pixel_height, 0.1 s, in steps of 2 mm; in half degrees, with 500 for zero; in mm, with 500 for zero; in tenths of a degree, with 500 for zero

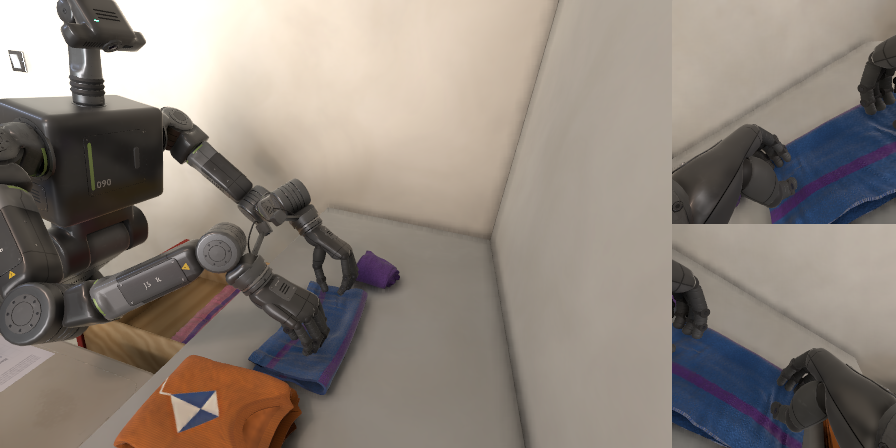R -17 453 526, 19 97 12, 94 -15 -30, 23, tips 15 28 124, 21 66 125, 4 66 125, -13 67 122, -28 68 109. L 35 452 689, 9 97 -21, -94 15 30, 23, tips 15 -28 124, 21 -66 126, 4 -66 125, -12 -67 122, -27 -68 109. Base. Camera 1304, 4 40 92, 100 -9 0

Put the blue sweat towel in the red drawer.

R316338426502500507506t500497500i500503500m500503500r500503500l500503500 L342289426502500507506t500504500i500497500m500497500r500497500l500497500 B500500500
